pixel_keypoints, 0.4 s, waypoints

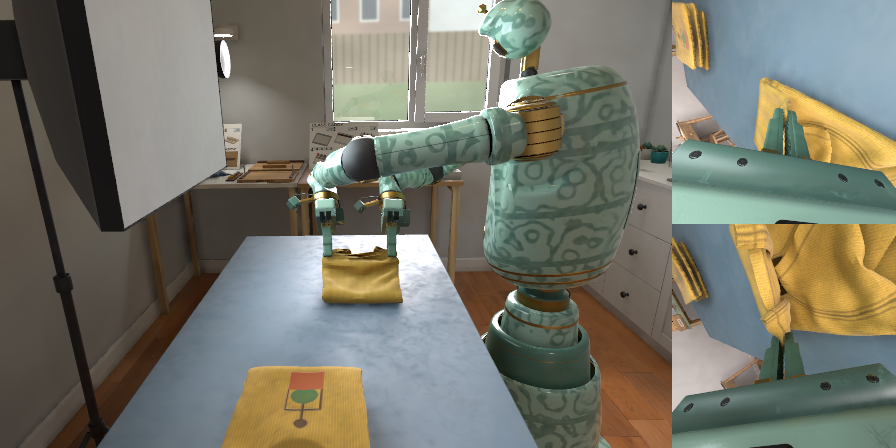R 135 70 1043, -6 91 -41, 4 41 91, 4. L -19 70 1047, 5 91 -41, 3 41 91, 5. Base. Camera 461, -2 -95 -30

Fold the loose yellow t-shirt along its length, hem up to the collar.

R553475522554537525553541518 L490475523492541519492537525 B500500500
